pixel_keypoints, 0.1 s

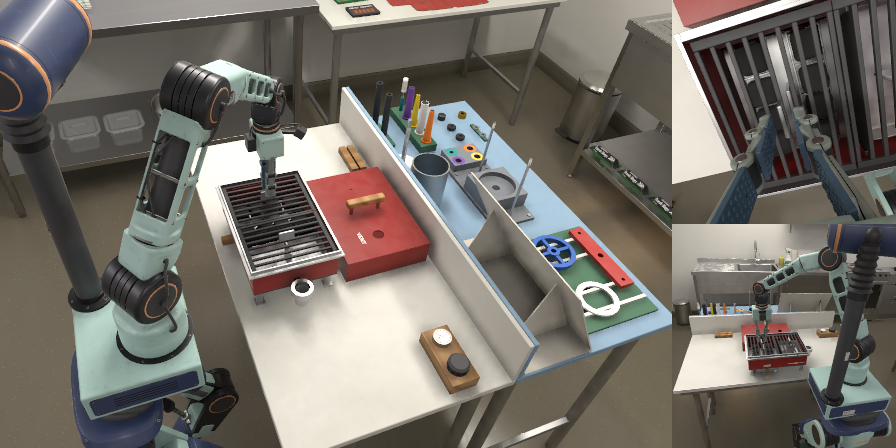R -174 -99 1458, -6 71 70, 36 67 -65, 22. Base. Camera 1940, 6 -71 -70

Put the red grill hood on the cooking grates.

R444372491443422492448437492
